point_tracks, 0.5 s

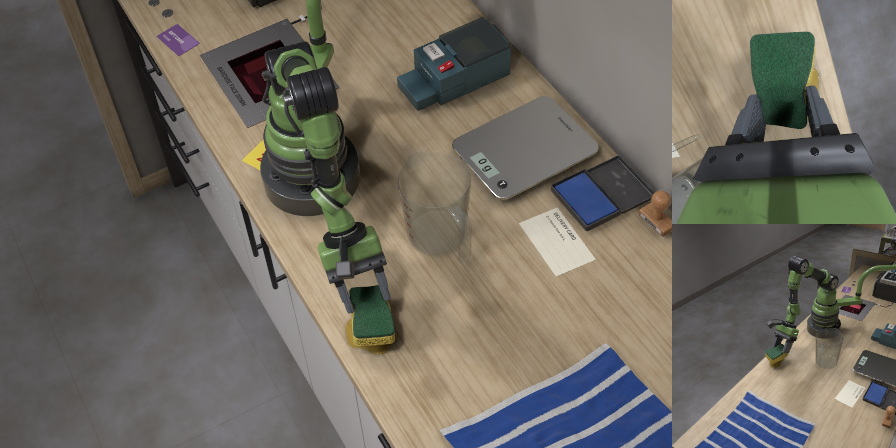R 48 115 1793, 31 89 34, -94 33 -1, 50. Camera 1542, -10 -62 -78
0: (342.1, 228.5, 1.752)
1: (385.7, 287.9, 1.793)
2: (344.2, 302.3, 1.793)

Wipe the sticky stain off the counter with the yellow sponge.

0: (338.1, 230.0, 1.758)
1: (380.4, 289.9, 1.799)
2: (339.5, 303.3, 1.799)
